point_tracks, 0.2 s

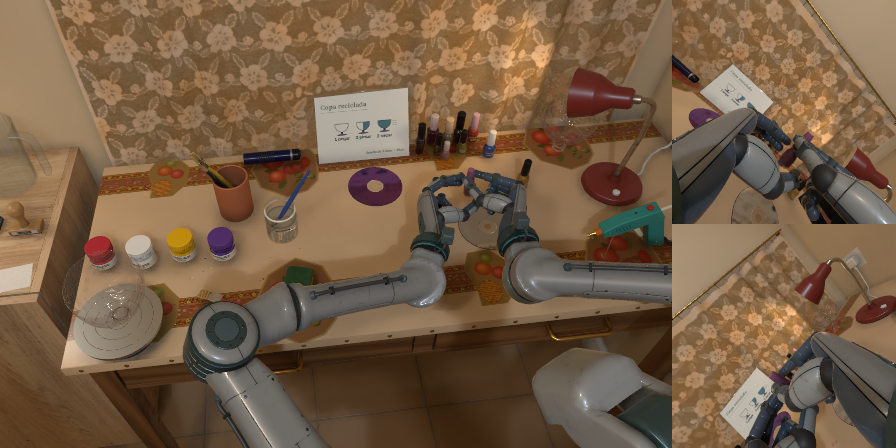R 243 -80 999, -69 -49 53, 72 -53 45, 0, tips 16 37 122, 16 62 122, 7 33 75, -8 30 68, -17 31 60. L 238 -63 1026, 83 -41 38, 56 67 -49, 36, tips 15 -22 122, 23 -73 123, 6 -73 122, -9 -31 78, -19 -32 71. Camera 1654, -2 -65 -76
0: (531.5, 210.1, 0.934)
1: (468.7, 180.9, 0.994)
2: (475.5, 175.3, 1.003)
3: (0.016, 0.037, 0.122)
4: (0.016, 0.062, 0.122)
5: (0.007, 0.033, 0.075)
6: (-0.008, 0.030, 0.068)
7: (-0.017, 0.031, 0.060)
10: (414.6, 215.1, 0.981)
11: (476.2, 198.5, 1.012)
12: (455.5, 178.7, 1.040)
13: (0.015, -0.022, 0.122)
14: (0.023, -0.073, 0.123)
15: (0.006, -0.073, 0.122)
16: (-0.009, -0.031, 0.078)
17: (-0.019, -0.032, 0.071)

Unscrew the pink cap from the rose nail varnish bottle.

0: (531.7, 210.3, 0.934)
1: (468.8, 181.1, 0.994)
2: (475.7, 175.5, 1.003)
3: (0.017, 0.043, 0.120)
4: (0.017, 0.057, 0.121)
5: (0.007, 0.033, 0.076)
6: (-0.008, 0.030, 0.067)
7: (-0.017, 0.031, 0.061)
10: (414.4, 215.0, 0.981)
11: (476.0, 198.5, 1.012)
12: (455.3, 178.6, 1.040)
14: (0.024, -0.073, 0.123)
15: (0.006, -0.074, 0.122)
17: (-0.017, -0.033, 0.070)
